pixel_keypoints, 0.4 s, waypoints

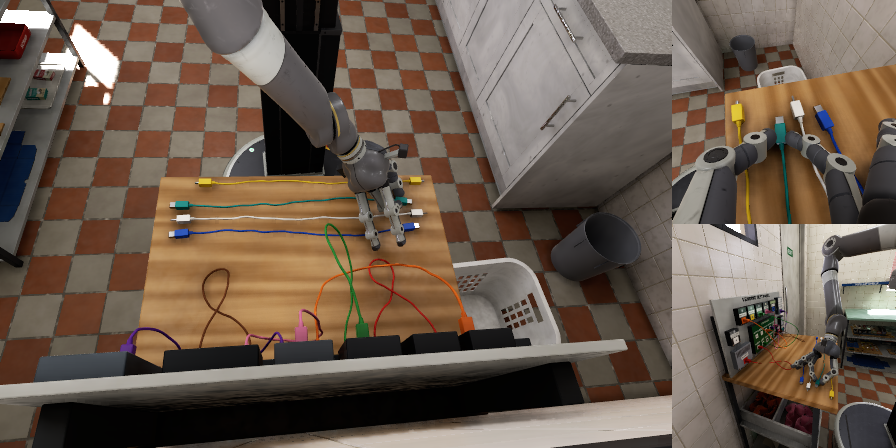R 141 -60 897, 59 48 65, -19 86 -47, 10, tips 0 -22 176, 30 121 160, 0 11 177, -30 124 157. Camera 1565, 11 -47 -88

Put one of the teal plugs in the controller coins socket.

R532419501559457499558468505t500521492i500487509m500476488r500491507
